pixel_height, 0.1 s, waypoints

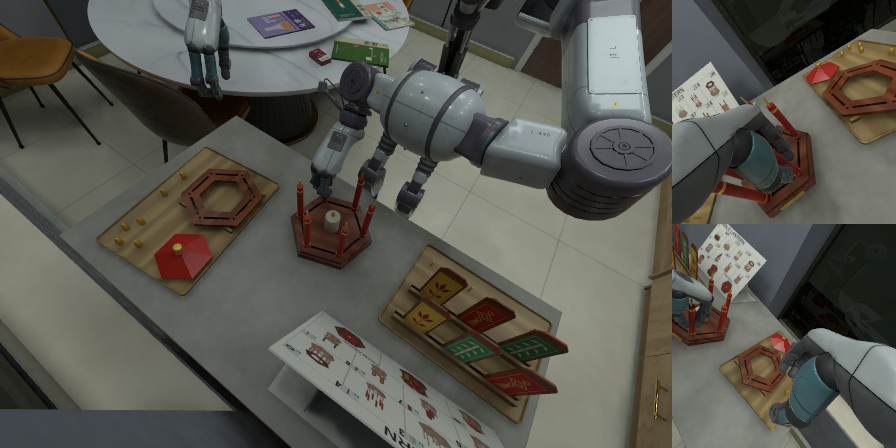R -237 452 665, 0 100 0, -18 0 -98, 56, tips 21 20 153, 33 96 154, 9 96 154. L 30 606 494, 1 100 0, 42 0 91, 6, tips 22 -41 153, 34 -68 155, 9 -68 154. Base. Camera 704, 8 85 53, 100 -9 0

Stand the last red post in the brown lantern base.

R219084248500501500502t500500500m500500500 L325185099499500500494t500498500i500500499m501500500 B501501500
